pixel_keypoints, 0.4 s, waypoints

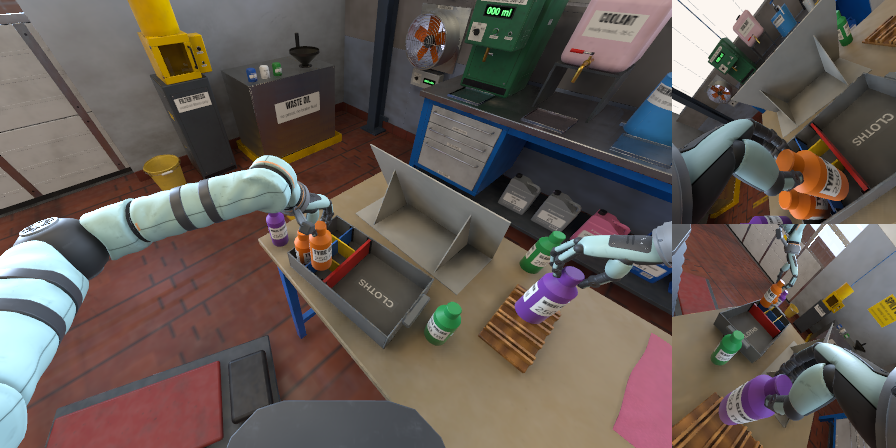R 405 90 439, 0 69 72, -73 -49 47, 22, tips 13 22 104, 18 56 105, 3 56 105. L -37 9 584, 0 69 73, -62 57 -54, 22, tips 13 -22 104, 18 -57 105, 3 -56 105. Base. Head 0 45. Camera 1502, 0 -69 -72

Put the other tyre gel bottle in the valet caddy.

R791507497742584506724570490t503523492i499483494m501492497 L480447514479513520487504506t503474490i499517494m501508497 B500500500
